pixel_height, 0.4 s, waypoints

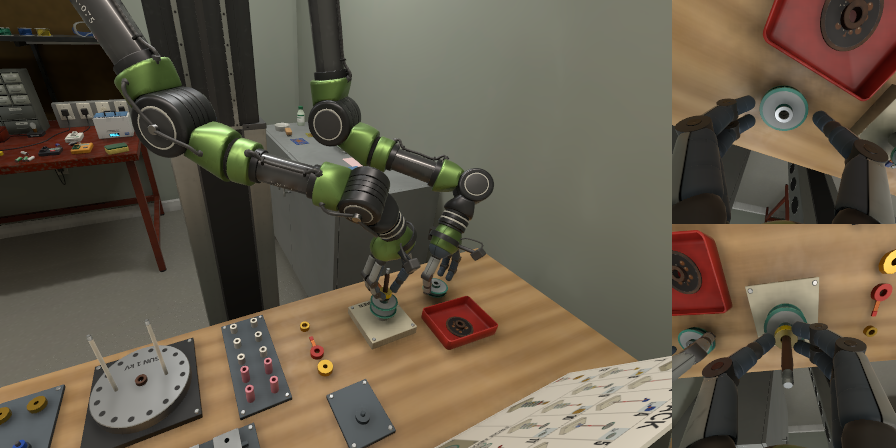R 118 460 521, 0 100 0, -92 0 -40, 18, tips 0 -18 146, 12 17 147, -12 18 147. L 258 517 617, 0 100 0, -71 0 -70, 64, tips 0 41 146, 12 -39 147, -12 -40 147. Base. Camera 561, 1 51 86, 100 -3 0

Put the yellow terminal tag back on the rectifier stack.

R385291090500500500485t500507498i500494499m500495498 L435283035500500500501t500500500i500500500m500499500 B500500500
